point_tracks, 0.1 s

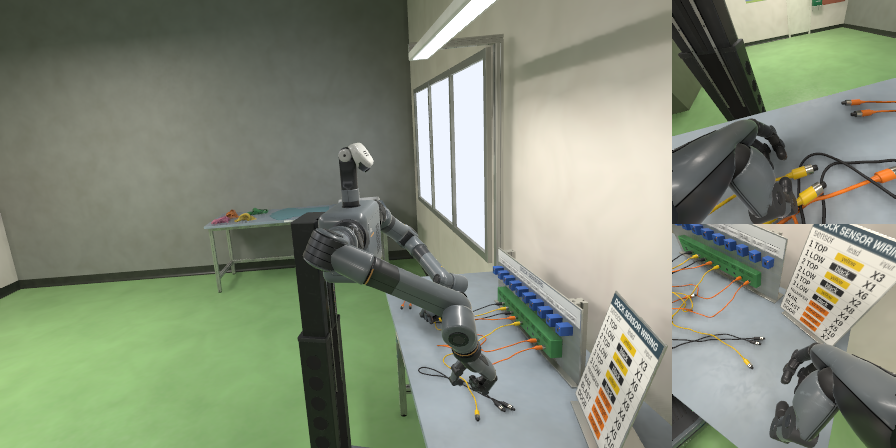R 329 411 1060, -24 85 46, 97 20 14, 12, tips 18 26 107, 26 66 109, 6 44 75, -13 40 67. L 421 405 1796, 24 76 61, 95 -30 1, 12, tips 17 -27 108, 26 -66 108, 6 -44 75, -13 -40 66. Base. Camera 849, -9 -97 -22
0: (484.5, 351.5, 1.005)
1: (459.4, 384.5, 1.058)
2: (471.2, 386.3, 1.062)
3: (0.018, 0.026, 0.107)
4: (0.026, 0.066, 0.109)
5: (0.006, 0.044, 0.075)
6: (-0.013, 0.040, 0.067)
10: (430.7, 299.4, 1.723)
11: (436.9, 316.5, 1.796)
12: (429.8, 318.7, 1.796)
13: (0.017, -0.027, 0.108)
14: (0.026, -0.066, 0.108)
15: (0.006, -0.044, 0.075)
16: (-0.013, -0.040, 0.066)
base: (0.000, 0.000, 0.000)

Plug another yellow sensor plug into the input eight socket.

0: (484.2, 351.1, 1.005)
1: (459.1, 384.1, 1.058)
2: (471.0, 385.9, 1.063)
4: (0.026, 0.067, 0.109)
5: (0.006, 0.044, 0.074)
6: (-0.013, 0.040, 0.068)
10: (429.4, 301.3, 1.747)
11: (435.5, 318.1, 1.820)
12: (428.5, 320.3, 1.820)
16: (-0.013, -0.040, 0.067)
